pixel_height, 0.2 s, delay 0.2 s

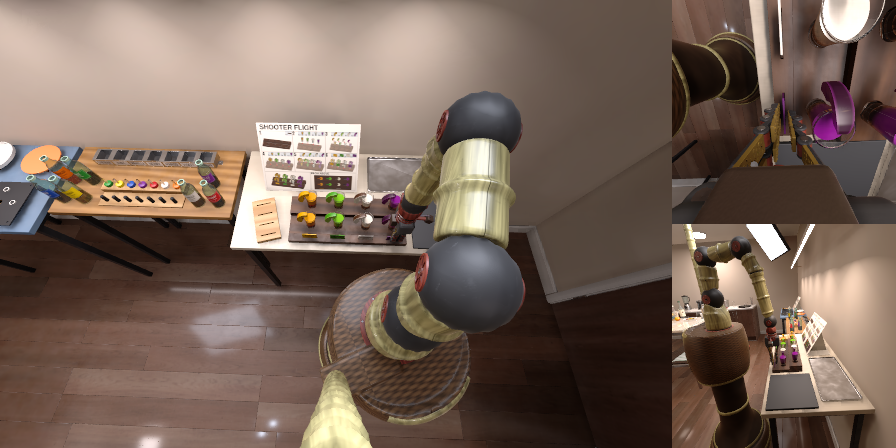R 240 967 414, 0 100 0, 3 0 100, 12. Camera 1032, 0 90 44, 100 0 0

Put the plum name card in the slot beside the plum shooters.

R398233111
